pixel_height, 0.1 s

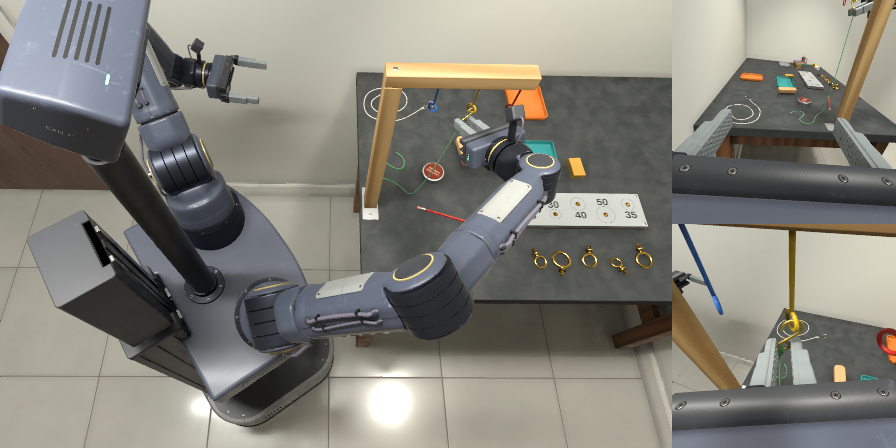R 278 738 587, -32 42 85, 93 -4 37, 13. L -180 907 843, 99 7 -9, -9 -3 -100, 110. Base. Camera 1103, 2 90 44, 100 -2 0

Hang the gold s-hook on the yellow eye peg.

R465122362508496483487 L257081197500500500500 B500500500
